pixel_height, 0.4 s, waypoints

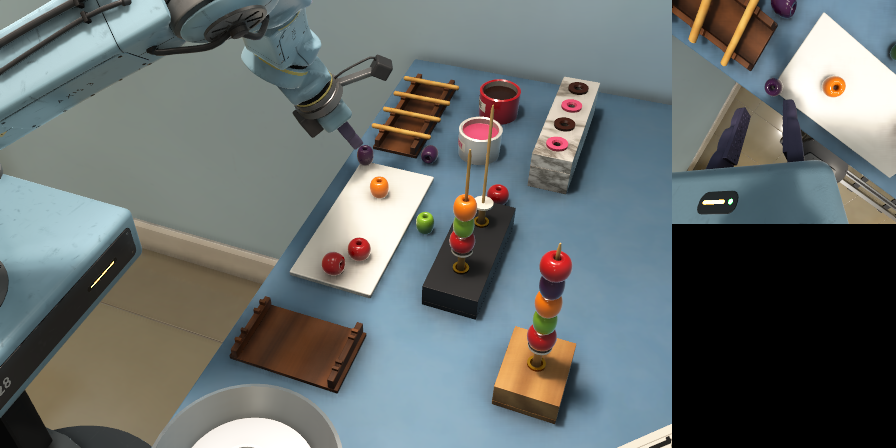R -11 668 903, 44 88 20, 40 1 -92, 40. Camera 740, -4 68 73, 100 5 0

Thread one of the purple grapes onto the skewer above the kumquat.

R366157027500500500500
